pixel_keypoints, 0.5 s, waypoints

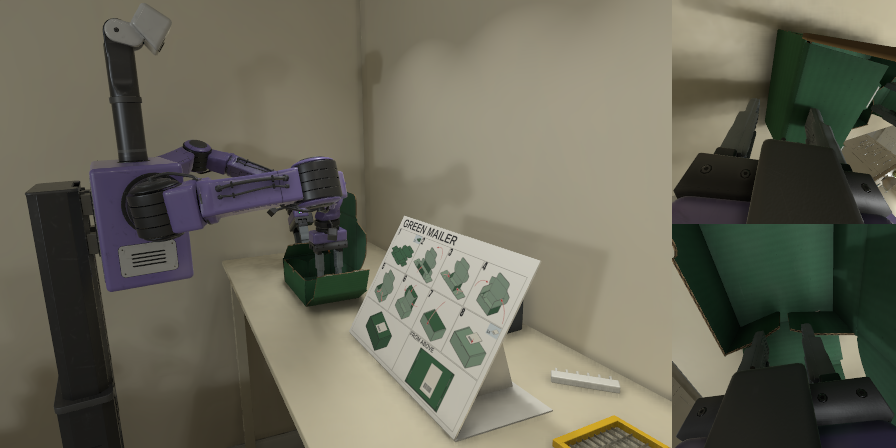R -17 136 1279, 4 98 21, 94 -11 33, 41. L -104 79 1505, 20 95 -25, 29 -30 -91, 56. Base. Camera 476, -4 -98 -21

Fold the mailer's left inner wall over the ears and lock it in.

R491513501481579499505573501 L467493464474549481468549484 B500500500
